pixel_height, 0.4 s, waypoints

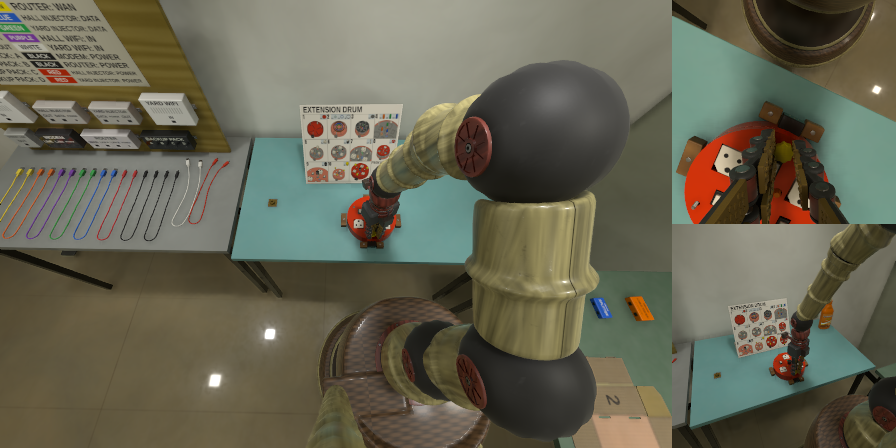R 120 797 377, 0 100 0, -90 0 -44, 17. Base. Camera 856, 0 89 45, 100 0 0

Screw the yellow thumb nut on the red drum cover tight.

R372232059500501500511
